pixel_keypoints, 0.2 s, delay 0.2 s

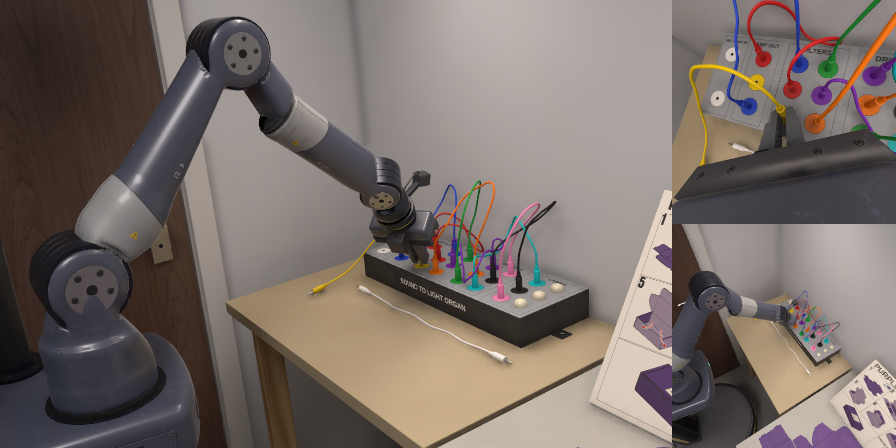R 157 60 1343, 38 57 73, 87 6 -49, 9. Base. Camera 554, -11 -95 -30

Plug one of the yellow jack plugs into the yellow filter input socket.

R561479496576533494585535498 B500500500
